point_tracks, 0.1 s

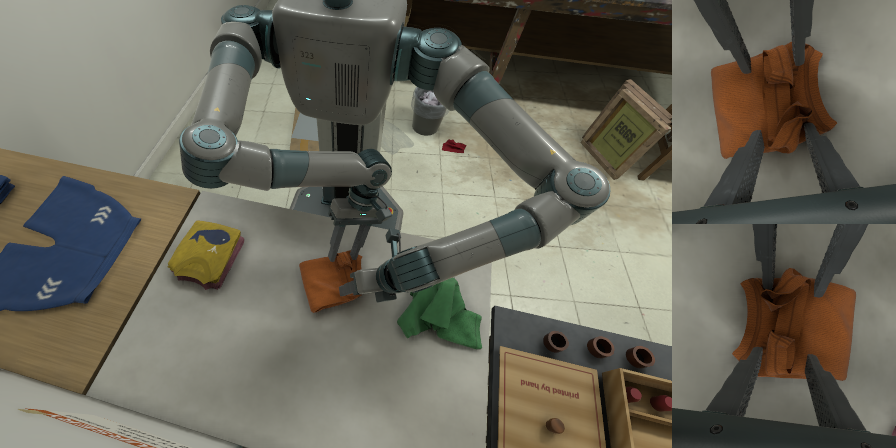R 19 81 926, -24 78 57, -91 3 -42, 53. L 46 163 876, -39 31 87, 91 -3 42, 51. Base. Camera 875, -2 -52 -85
0: (354.3, 217.6, 0.857)
1: (354.5, 252.8, 0.941)
2: (329.5, 254.7, 0.911)
10: (377.1, 280.5, 0.772)
11: (365.8, 286.9, 0.890)
12: (340.6, 289.9, 0.861)
base: (0.000, 0.000, 0.000)

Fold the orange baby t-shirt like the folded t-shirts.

0: (354.0, 217.4, 0.857)
1: (354.5, 252.6, 0.941)
2: (329.5, 254.6, 0.911)
10: (376.8, 280.8, 0.771)
11: (365.8, 286.9, 0.890)
12: (340.6, 290.0, 0.861)
